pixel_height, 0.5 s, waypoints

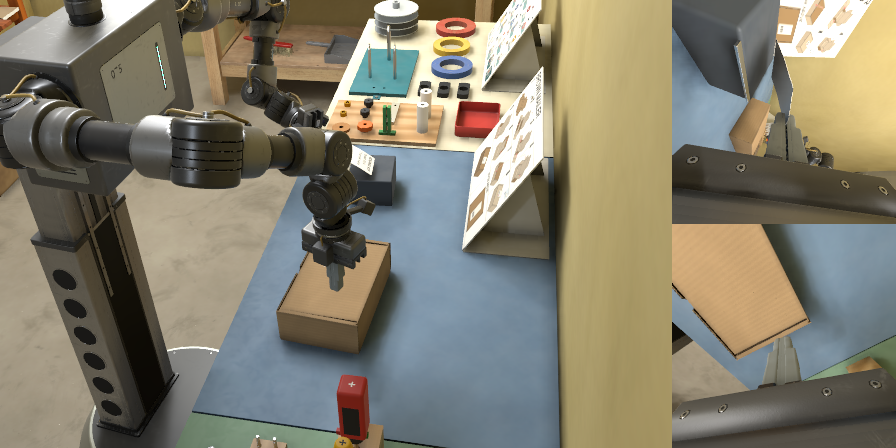R -51 940 1051, 0 100 0, 83 0 -56, 0. L -59 966 1581, 65 13 -75, 18 -98 -2, 0. Base. Camera 1103, -3 61 79, 100 6 0

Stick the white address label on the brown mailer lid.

R336282163500500500501 L325182161500509500499 B500500500
